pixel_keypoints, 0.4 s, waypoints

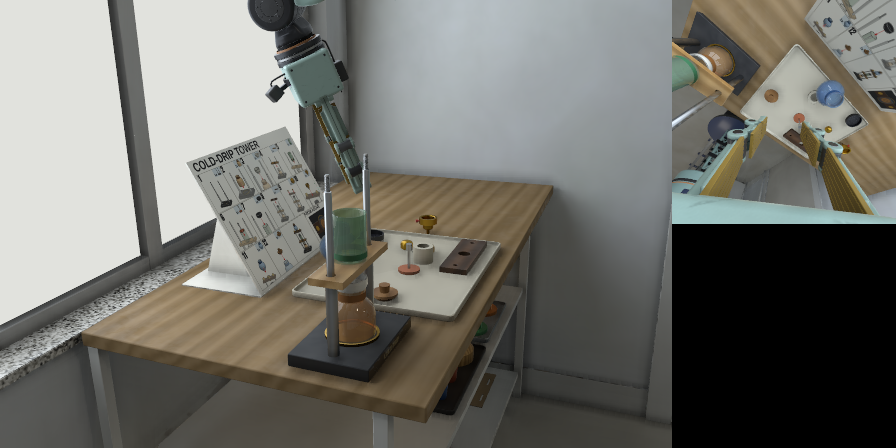R 35 -94 1279, 40 85 34, -18 -29 94, 68. Camera 546, -3 -95 -31

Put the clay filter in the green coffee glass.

R536410587573487583565469579
